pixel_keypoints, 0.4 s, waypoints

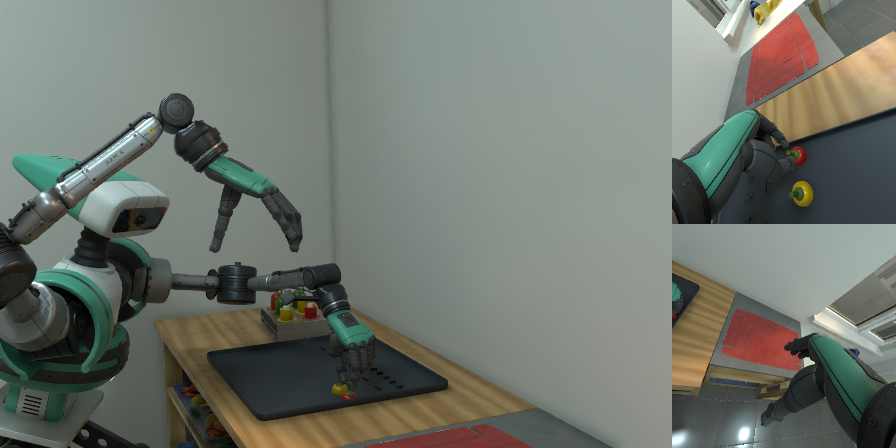R -122 29 1208, 3 99 13, 100 -3 3, 96, tips 15 -12 123, 21 106 124, 4 106 125, -13 107 122, -28 104 102. L 26 314 1628, 3 99 14, -59 -9 80, 6, tips 15 -31 124, 16 -62 126, 6 -44 74, -10 -40 66, -21 -39 60. Base. Camera 579, -3 -99 -13

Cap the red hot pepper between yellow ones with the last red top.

R415408500 L510649501509734499515738502t501493499i501508499m500500500r500500499l500500499 B500500500
